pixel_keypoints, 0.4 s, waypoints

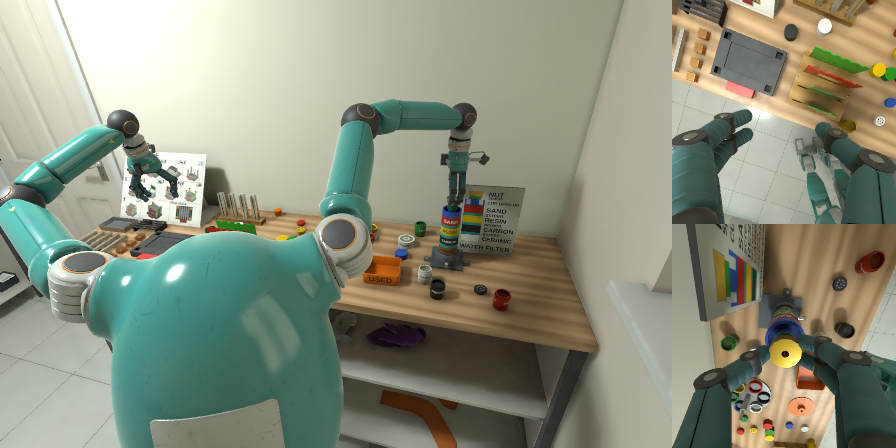R 348 -80 1070, 6 87 49, -12 49 -86, 27, tips 0 -22 145, 12 21 147, -12 22 147. L -533 -90 1093, 7 72 70, 100 -6 -3, 70, tips 0 44 145, 12 -43 146, -12 -43 146. Base. Camera 708, -6 -87 -49

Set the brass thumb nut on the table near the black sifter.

R619401500610456491620460509t500515495i500489496m500488496 L307405500340453500309456500t500500500i500501500m500501500 B500500500
